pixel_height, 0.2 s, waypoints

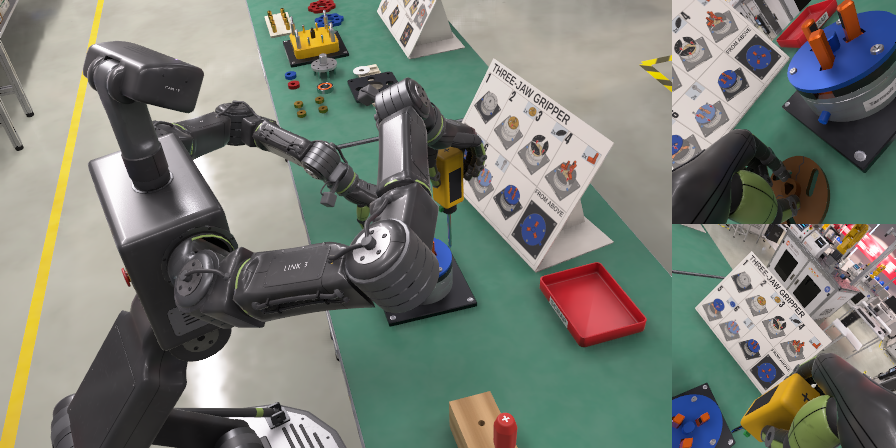R 111 695 962, 2 100 2, 76 -3 64, 35, tips 20 22 124, 20 73 126, 3 71 125, -13 65 121, -28 67 109. L -23 980 1157, 1 100 -1, -100 1 6, 6, tips 15 -31 125, 16 -62 126, 6 -44 72, -10 -40 64, -21 -39 58. Base. Camera 1003, -8 63 77, 99 12 0

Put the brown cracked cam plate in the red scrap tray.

R448173309500500500485t502540484i500473492m501486495l500501500 L380223047500500500494t503475491i504522491m500500495r500500495l501499497 B500500500
